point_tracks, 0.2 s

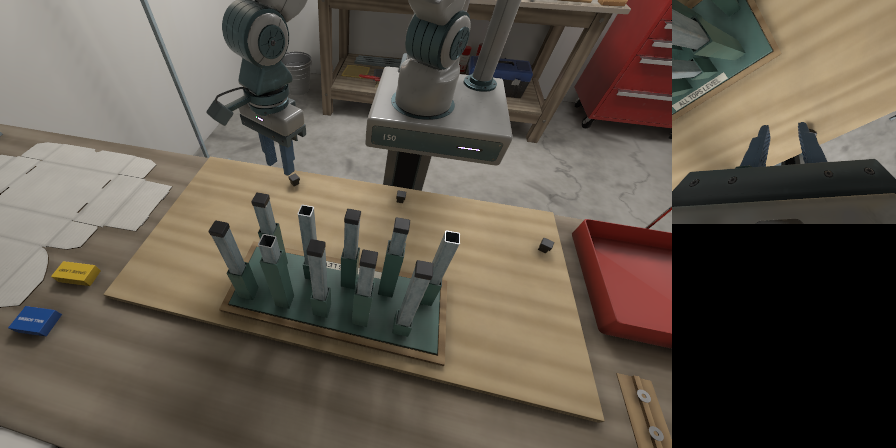R -107 -116 603, 1 64 77, -79 -47 40, 36. Base. Camera 559, -1 -63 -77
0: (268.2, 103.5, 0.510)
1: (289.6, 167.9, 0.592)
2: (268.6, 156.3, 0.614)
base: (0.000, 0.000, 0.000)

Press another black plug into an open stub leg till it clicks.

0: (277.1, 114.9, 0.579)
1: (294.2, 171.8, 0.660)
2: (277.8, 159.4, 0.685)
